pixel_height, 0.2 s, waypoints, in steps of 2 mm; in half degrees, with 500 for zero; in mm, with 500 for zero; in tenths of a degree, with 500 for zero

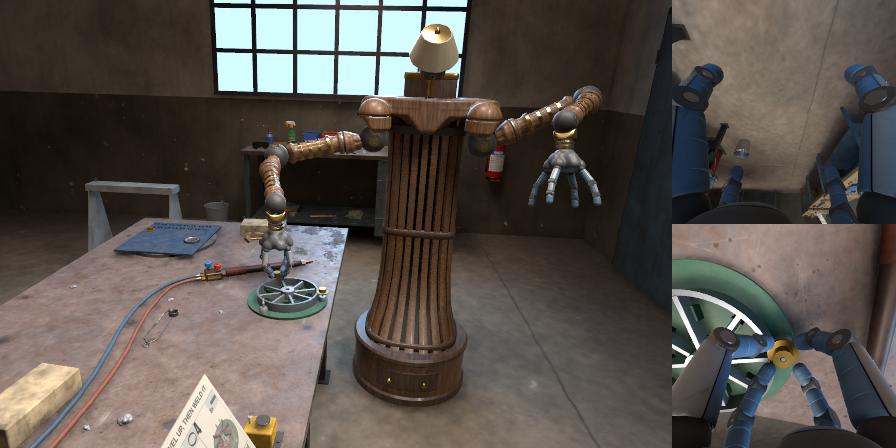R -216 758 1704, 0 100 0, 54 0 84, 43, tips 0 -31 179, 32 0 179, 0 32 179, -31 0 179. L 804 408 1574, -2 95 -32, 74 23 63, 195, tips 0 110 179, 110 0 179, 0 -110 179, -110 0 179. Base. Camera 1571, 1 31 95, 100 -3 0

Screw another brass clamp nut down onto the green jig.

R276271407499461499495t500504500i495500500m500495500r504500500 L562201581 B500500500
